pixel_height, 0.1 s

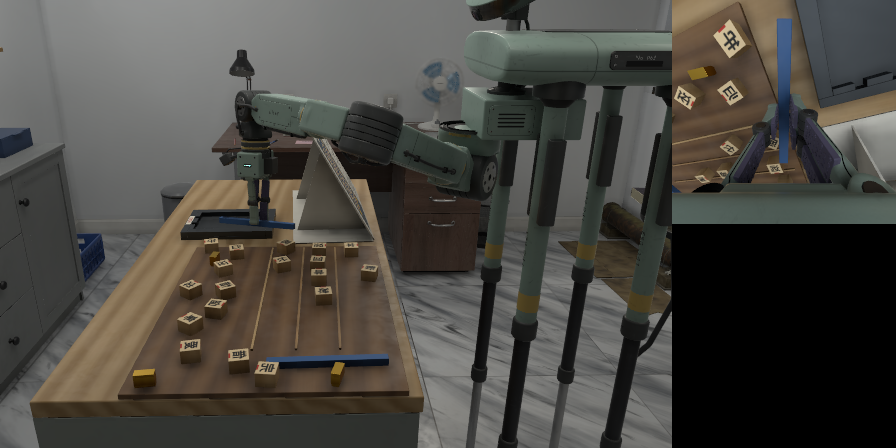R -181 433 1208, -2 99 -12, 29 12 95, 13. Base. Camera 508, 0 35 94, 100 0 0

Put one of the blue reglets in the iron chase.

R244209076499480502495 B500500500
